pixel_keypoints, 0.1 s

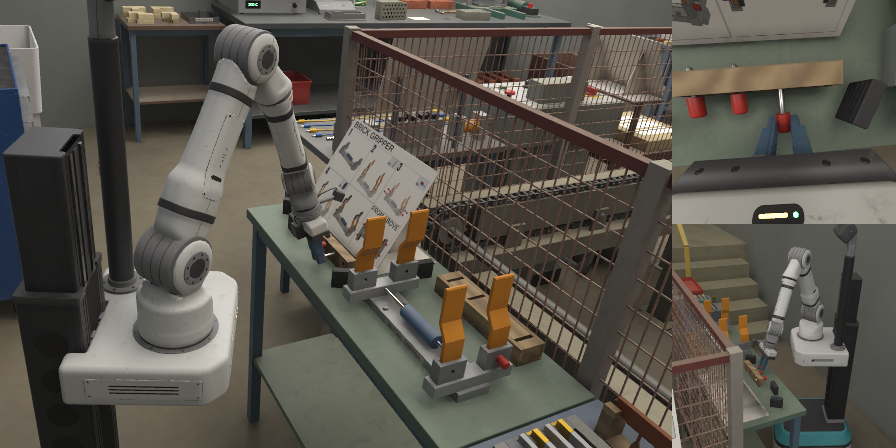R -44 82 1580, 19 84 50, 46 38 -80, 16. Base. Camera 1657, 9 -88 -46

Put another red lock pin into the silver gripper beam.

R467481489475540486479546494 B500500500
